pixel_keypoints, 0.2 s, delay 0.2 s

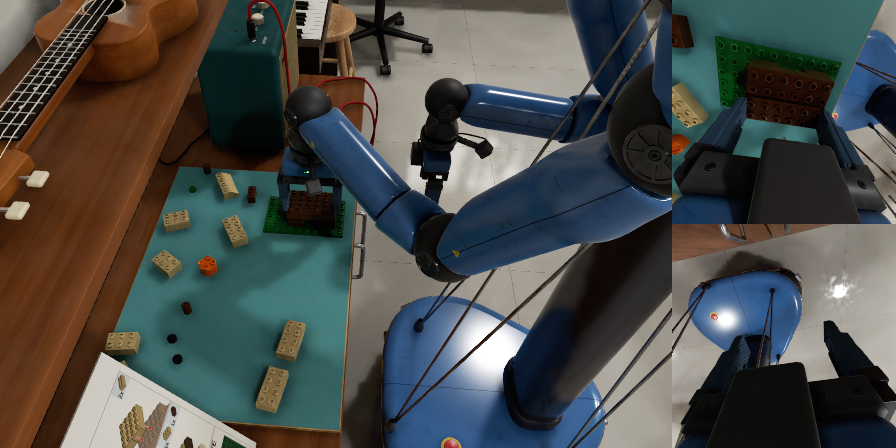R 191 -71 1081, -1 65 76, 8 -75 65, 94. L -48 -40 1012, -1 65 76, 100 7 -4, 88. Base. Camera 1510, 1 -65 -76

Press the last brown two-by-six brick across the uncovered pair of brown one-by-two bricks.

R599381500 L473402505500473505450468505 B500500500
